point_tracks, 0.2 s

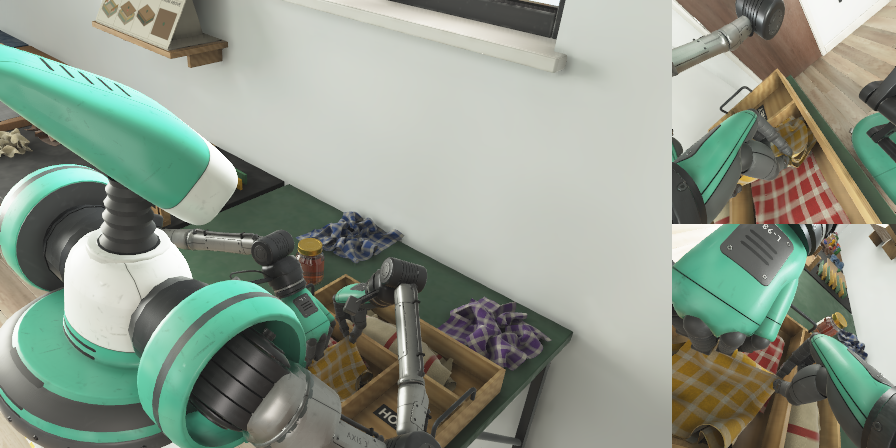R 26 216 1199, -4 85 52, -67 -41 62, 0, tips 15 37 124, 17 51 125, 7 45 63, -10 43 56, -22 42 51. L -59 255 1124, -5 85 52, -71 -39 58, 0, tips 7 -41 123, 17 -50 125, 7 -45 63, -10 -43 56, -22 -41 51. Base. Camera 888, 5 -85 -52
0: (351.4, 284.0, 1.137)
1: (351.6, 335.7, 1.193)
2: (344.6, 330.4, 1.205)
3: (0.015, 0.037, 0.124)
4: (0.017, 0.051, 0.125)
5: (0.007, 0.045, 0.063)
6: (-0.010, 0.043, 0.056)
7: (-0.022, 0.042, 0.051)
10: (304.6, 310.7, 1.062)
11: (299.5, 358.8, 1.130)
12: (306.8, 364.5, 1.118)
13: (0.007, -0.041, 0.123)
14: (0.017, -0.050, 0.125)
15: (0.007, -0.045, 0.063)
16: (-0.010, -0.043, 0.056)
17: (-0.022, -0.041, 0.051)
base: (0.000, 0.000, 0.000)

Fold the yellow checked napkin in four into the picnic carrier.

0: (346.7, 283.1, 1.146)
1: (347.2, 334.4, 1.202)
2: (340.3, 329.2, 1.215)
3: (0.017, 0.055, 0.118)
4: (0.020, 0.035, 0.118)
5: (0.006, 0.045, 0.063)
6: (-0.010, 0.042, 0.056)
7: (-0.021, 0.042, 0.051)
10: (300.1, 309.5, 1.072)
11: (295.2, 357.1, 1.140)
12: (302.6, 362.9, 1.128)
13: (0.017, -0.056, 0.118)
14: (0.020, -0.035, 0.118)
17: (-0.021, -0.041, 0.051)
